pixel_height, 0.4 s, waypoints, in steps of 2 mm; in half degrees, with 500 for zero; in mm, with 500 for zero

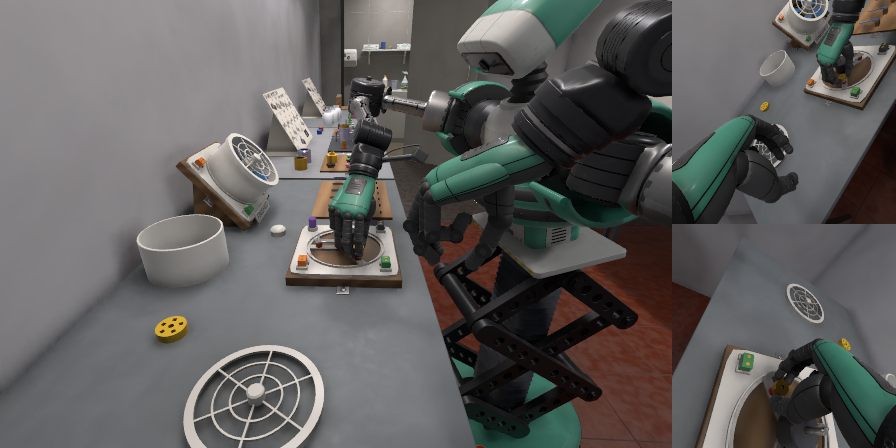R 41 331 585, 0 100 0, -41 0 -91, 19, tips 15 30 125, 24 64 125, 6 64 125, -10 40 66, -21 39 59. L 125 189 314, 0 100 1, 87 0 -49, 24, tips 15 -27 124, 24 -67 125, 6 -66 125, -10 -41 66, -21 -39 60. Camera 1237, -1 43 90, 100 1 0

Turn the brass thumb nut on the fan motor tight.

R358245454499458499481t503525490i498488496m500489495r500500497l500500498 L453253524500499500501t500501500m500500500l500500500
